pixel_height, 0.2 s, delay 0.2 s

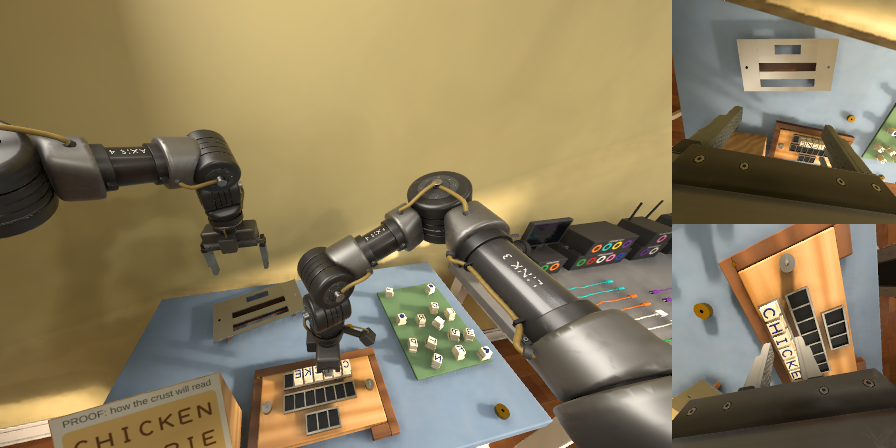R -17 567 274, 0 100 0, 5 0 -100, 31. L -240 394 421, 0 100 0, 98 0 19, 110. Base. Camera 658, 0 54 84, 100 0 0

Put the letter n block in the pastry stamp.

R375356084499525499500 L240265263 B500500500
